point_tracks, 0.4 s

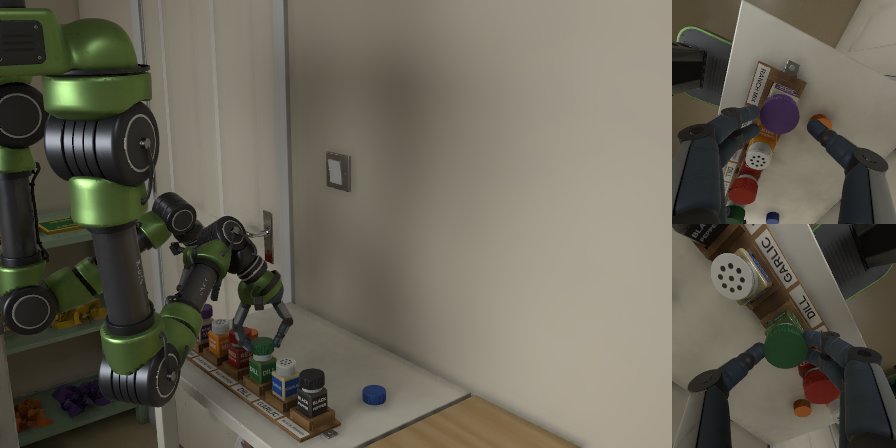R -149 240 1497, 1 96 28, -99 5 -13, 38, tips 0 -27 145, 12 28 146, -12 28 147. L -305 175 1691, 1 96 27, 55 -24 80, 52, tips 0 35 145, 12 -35 146, -12 -34 146. Base. Camera 1596, -1 -96 -27
0: (259.5, 285.5, 1.464)
1: (276.3, 339.4, 1.501)
2: (247.6, 341.5, 1.493)
3: (0.000, -0.027, 0.145)
4: (0.012, 0.028, 0.146)
5: (-0.012, 0.028, 0.147)
10: (199.5, 249.3, 1.658)
11: (213.5, 293.9, 1.719)
12: (191.8, 303.8, 1.662)
13: (0.000, 0.035, 0.145)
14: (0.012, -0.035, 0.146)
15: (-0.012, -0.034, 0.146)
base: (0.000, 0.000, 0.000)

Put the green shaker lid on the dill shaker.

0: (259.7, 289.5, 1.466)
1: (272.8, 343.5, 1.502)
2: (251.6, 345.0, 1.497)
3: (0.000, -0.016, 0.142)
4: (0.012, 0.019, 0.144)
5: (-0.012, 0.018, 0.145)
10: (235.1, 240.8, 1.686)
11: (249.6, 284.1, 1.753)
12: (225.4, 295.4, 1.684)
13: (0.000, 0.042, 0.146)
14: (0.012, -0.041, 0.146)
15: (-0.012, -0.041, 0.146)
